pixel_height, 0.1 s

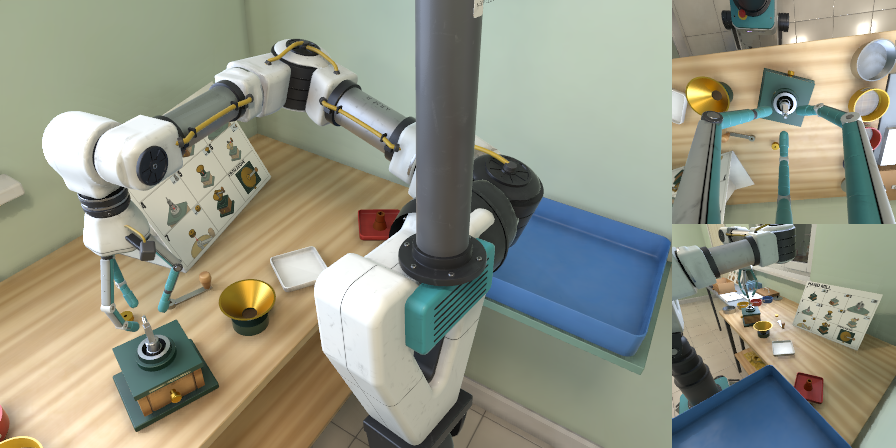R -301 598 547, 0 100 0, -95 0 -32, 42, tips 0 -28 199, 24 14 200, -24 14 199. Base. Camera 788, 0 61 79, 100 0 0

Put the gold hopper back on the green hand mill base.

R157290210500475500528t500484500i514508500m486508500 B500500500
